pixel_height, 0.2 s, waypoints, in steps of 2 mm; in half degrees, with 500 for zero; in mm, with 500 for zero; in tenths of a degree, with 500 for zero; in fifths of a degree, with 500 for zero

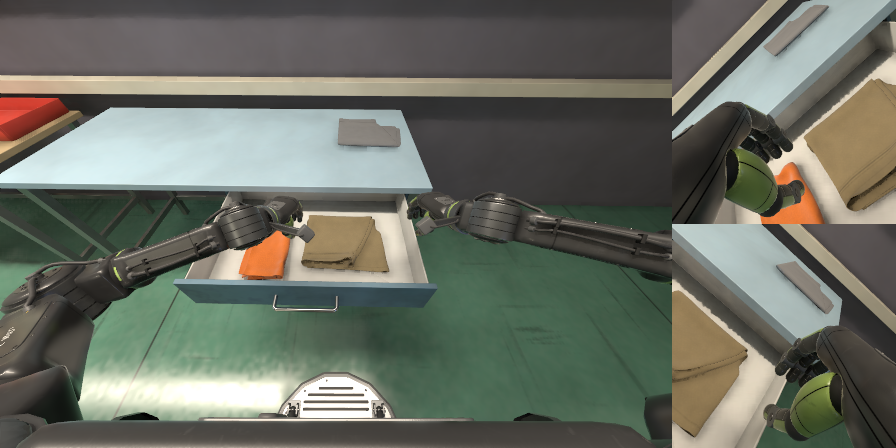R 209 439 387, -8 97 22, -18 -23 96, 33, tips 15 23 124, 21 71 125, 4 71 125, -13 71 121, -28 73 109. L -110 454 390, 5 97 24, -20 25 -95, 33, tips 15 -23 124, 21 -70 125, 4 -71 125, -12 -71 121, -27 -73 109. Base. Head 0 49. Camera 1378, 0 75 66, 100 0 0

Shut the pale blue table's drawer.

R419224470500500500501t500500500i500501500m500501500r500499500l500500500 L293227463500500500501t500500500i500500500m500500500r500500500l500500500 B500500500 E500500
